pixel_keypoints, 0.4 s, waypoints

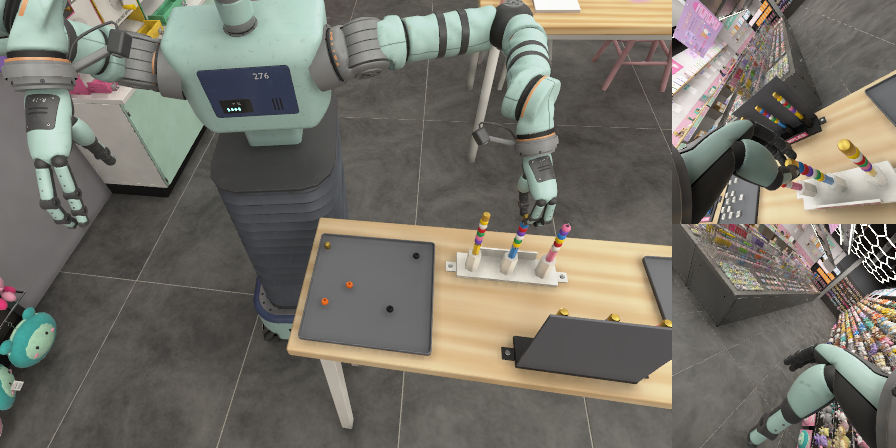R -291 -44 505, 9 62 78, -3 79 -62, 81, tips 13 -10 103, 18 89 104, 3 90 105. L 339 -16 745, 9 61 79, -27 -74 61, 6, tips 13 -31 104, 21 -49 105, 6 -50 105. Base. Camera 1592, -9 -62 -78

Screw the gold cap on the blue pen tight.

R193319500 L711413499692480495688491503t501489496i499506498m500505498 B500500500
